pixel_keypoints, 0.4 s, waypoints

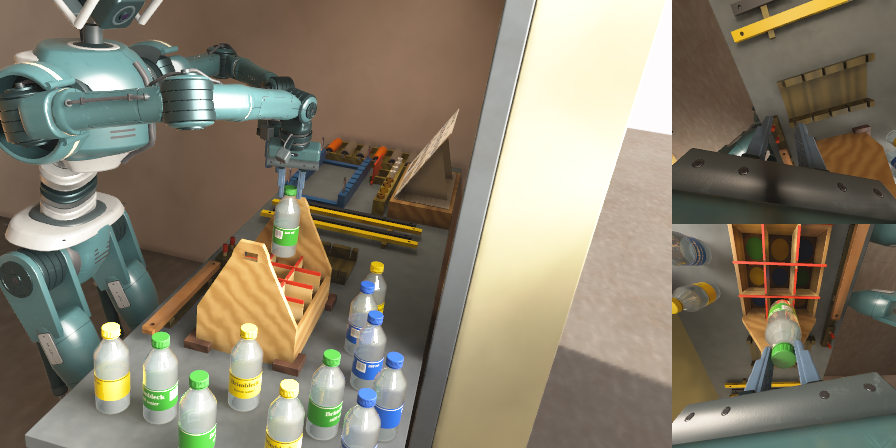R -103 -72 1372, -12 82 56, -99 -11 -6, 29. L -167 -158 1655, -12 91 40, 71 36 -60, 32. Base. Camera 1539, 12 -91 -40

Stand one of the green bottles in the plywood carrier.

R456425524461495522443493523 L441347500 B500500500
